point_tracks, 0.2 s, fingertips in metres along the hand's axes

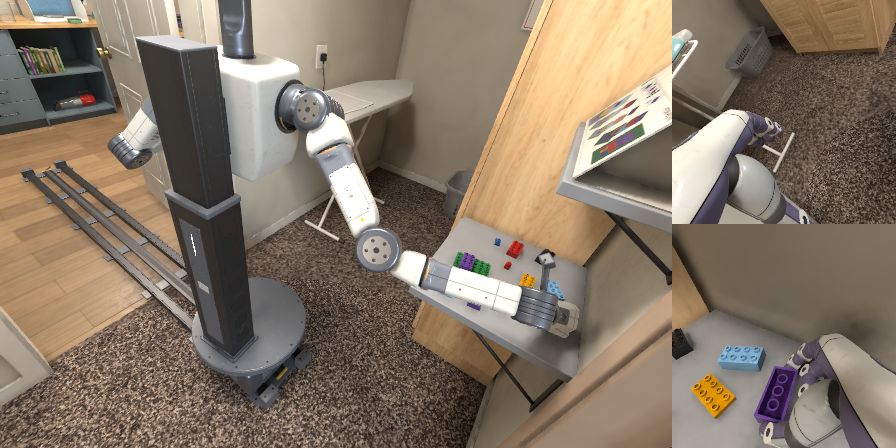R 517 208 790, 14 17 98, 95 25 -17, 38, tips 15 11 125, 15 84 125, 6 44 65, -10 40 59, -21 40 53. L -389 -283 1335, -10 79 60, -95 12 -30, 96, tips 15 12 123, 21 -106 124, 4 -106 125, -13 -107 122, -28 -104 102. Camera 610, 10 -79 -60
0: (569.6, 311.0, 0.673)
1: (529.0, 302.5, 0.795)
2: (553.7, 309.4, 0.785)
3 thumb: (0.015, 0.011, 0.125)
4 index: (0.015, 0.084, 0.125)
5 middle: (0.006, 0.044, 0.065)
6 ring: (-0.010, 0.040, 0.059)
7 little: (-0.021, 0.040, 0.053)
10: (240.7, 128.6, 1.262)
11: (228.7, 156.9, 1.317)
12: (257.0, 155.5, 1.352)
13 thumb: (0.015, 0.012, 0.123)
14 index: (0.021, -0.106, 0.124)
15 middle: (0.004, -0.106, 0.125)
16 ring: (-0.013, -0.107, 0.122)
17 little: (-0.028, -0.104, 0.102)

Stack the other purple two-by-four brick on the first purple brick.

0: (572.4, 307.8, 0.666)
1: (534.2, 300.6, 0.787)
2: (552.8, 305.7, 0.780)
3 thumb: (0.016, 0.029, 0.123)
4 index: (0.017, 0.065, 0.123)
5 middle: (0.006, 0.044, 0.064)
6 ring: (-0.010, 0.041, 0.057)
7 little: (-0.021, 0.041, 0.052)
10: (240.7, 128.6, 1.262)
11: (228.7, 156.9, 1.317)
12: (257.1, 155.5, 1.352)
